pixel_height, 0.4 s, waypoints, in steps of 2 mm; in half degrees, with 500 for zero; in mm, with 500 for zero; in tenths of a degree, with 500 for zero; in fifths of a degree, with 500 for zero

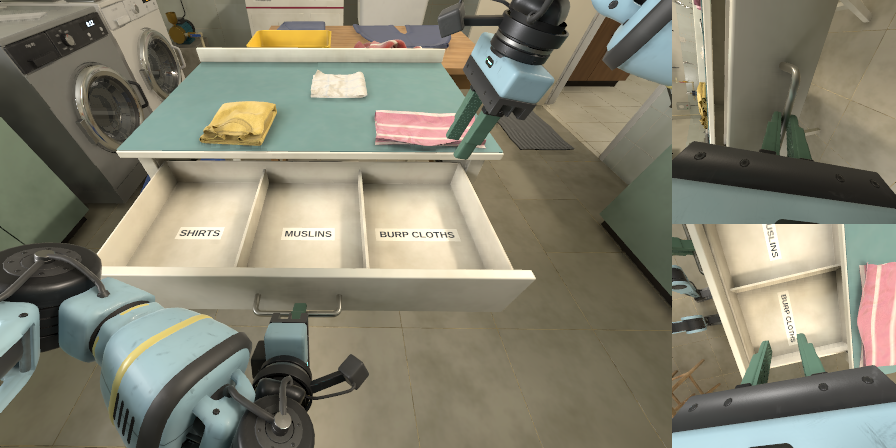R 185 220 364, -18 98 9, 0 -9 100, 36. L -59 431 186, 1 52 85, 0 85 -52, 10. Base. Head 0 48. Camera 1148, 0 74 67, 100 0 0

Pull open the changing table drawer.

R459140464500500500500 L299315359499500500524 B500500500
